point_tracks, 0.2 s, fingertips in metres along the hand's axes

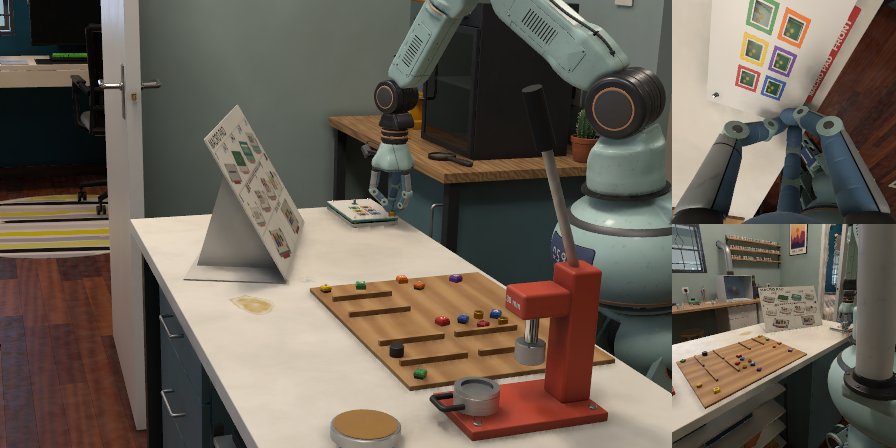R 124 -37 2238, -3 96 26, 98 -2 18, 5, tips 0 -5 143, 13 -3 144, 1 14 143. Base. Camera 590, 2 -96 -26
0: (392.7, 154.0, 2.206)
1: (384.9, 206.7, 2.235)
2: (395.9, 206.5, 2.240)
3 thumb: (0.000, -0.005, 0.143)
4 index: (0.013, -0.003, 0.144)
5 middle: (0.001, 0.014, 0.143)
base: (0.000, 0.000, 0.000)

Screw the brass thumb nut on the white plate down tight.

0: (392.5, 159.7, 2.212)
1: (385.9, 211.6, 2.247)
2: (395.8, 212.7, 2.239)
3 thumb: (0.000, 0.005, 0.138)
4 index: (-0.010, -0.006, 0.133)
5 middle: (0.009, -0.005, 0.134)
base: (0.000, 0.000, -0.001)
